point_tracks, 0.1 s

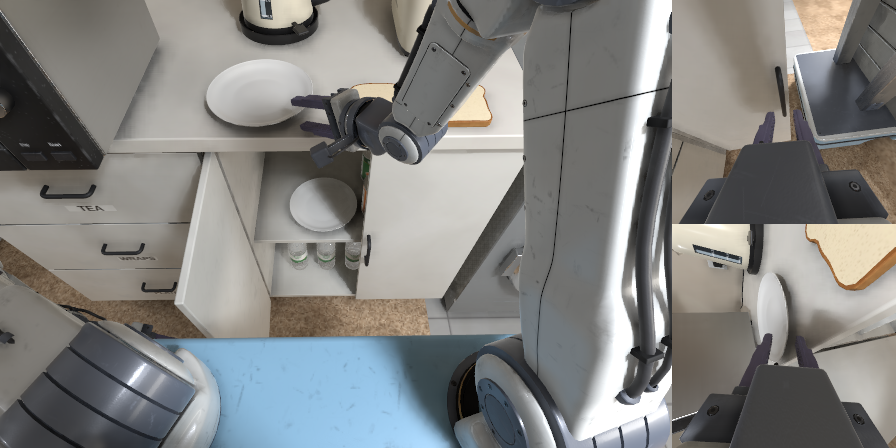R -56 -187 626, -61 -30 73, 29 77 56, 34. L -314 289 804, 81 36 47, -4 83 -56, 27. Camera 886, 0 -56 -83
0: (347.1, 119.7, 0.538)
1: (296.7, 97.7, 0.611)
2: (307.7, 127.6, 0.641)
10: (132.9, 343.8, 0.748)
11: (188.5, 366.2, 0.791)
12: (194.1, 344.2, 0.817)

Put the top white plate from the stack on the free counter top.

0: (374.2, 107.6, 0.508)
1: (317.3, 84.4, 0.580)
2: (329.2, 120.0, 0.614)
10: (132.9, 343.8, 0.747)
11: (188.5, 366.2, 0.790)
12: (194.1, 344.2, 0.817)
